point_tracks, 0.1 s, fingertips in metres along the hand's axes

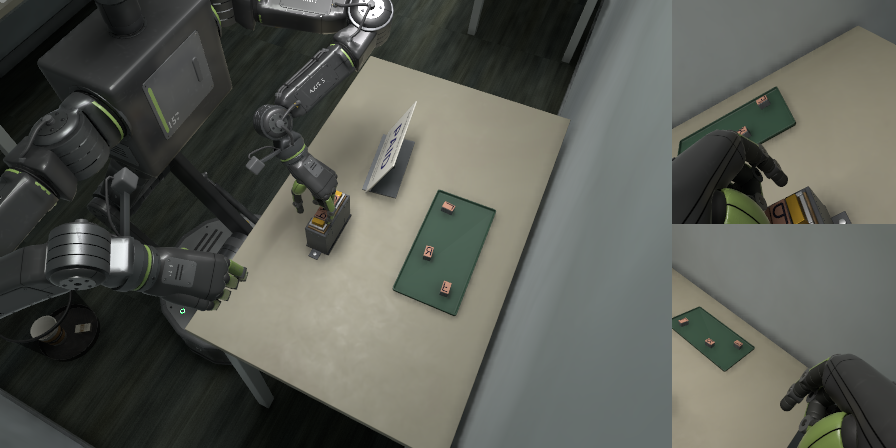R -176 75 785, 8 20 98, 99 12 -11, 32, tips 15 14 124, 15 79 126, 6 44 74, -10 40 66, -22 39 59. L -47 -22 1125, -6 66 75, -90 -35 25, 33, tips 16 -14 124, 15 -80 126, 6 -44 69, -10 -41 61, -22 -40 56. Base. Camera 1079, -3 -52 -85
0: (190.1, 262.6, 0.667)
1: (201.3, 270.6, 0.787)
2: (234.8, 275.3, 0.782)
3 thumb: (0.015, 0.014, 0.124)
4 index: (0.015, 0.079, 0.126)
5 middle: (0.006, 0.044, 0.074)
6 ring: (-0.010, 0.040, 0.066)
7 little: (-0.022, 0.039, 0.059)
10: (315.0, 171.8, 1.036)
11: (302.5, 208.4, 1.132)
12: (324.5, 217.0, 1.119)
13 thumb: (0.016, -0.014, 0.124)
14 index: (0.015, -0.080, 0.126)
15 middle: (0.006, -0.044, 0.069)
16 ring: (-0.010, -0.041, 0.061)
17 little: (-0.022, -0.040, 0.056)
base: (0.000, 0.000, 0.000)

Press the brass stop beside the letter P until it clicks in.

0: (189.9, 262.9, 0.667)
1: (201.0, 271.0, 0.787)
2: (234.9, 275.7, 0.782)
5 middle: (0.007, 0.043, 0.073)
6 ring: (-0.010, 0.041, 0.066)
7 little: (-0.021, 0.039, 0.059)
10: (307.4, 173.1, 1.032)
11: (298.0, 206.6, 1.134)
12: (319.4, 215.2, 1.121)
13 thumb: (0.015, -0.014, 0.124)
14 index: (0.016, -0.080, 0.126)
15 middle: (0.006, -0.044, 0.073)
16 ring: (-0.010, -0.041, 0.063)
17 little: (-0.021, -0.039, 0.057)
